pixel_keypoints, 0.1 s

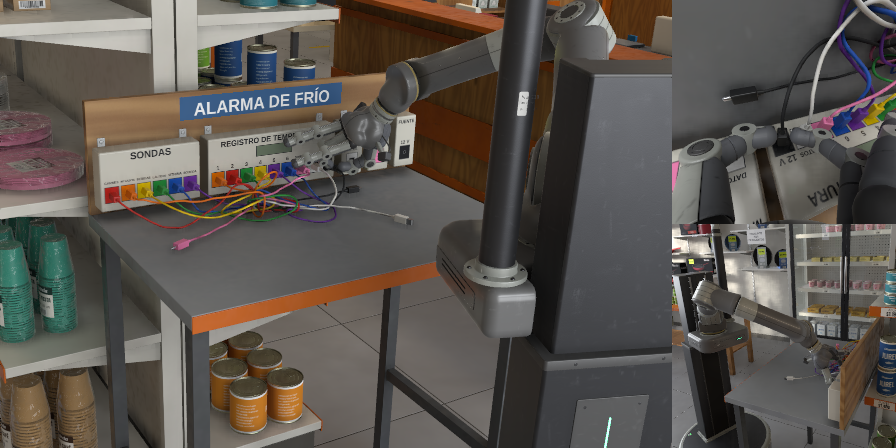R -7 -127 2073, -58 63 52, -75 -17 -63, 15, tips 0 -21 157, 30 125 157, 0 17 159, -30 126 156. Camera 687, 4 -93 -36

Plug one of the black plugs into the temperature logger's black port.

R528362497505419498490413496t500499500i500500500m500501500r500500500
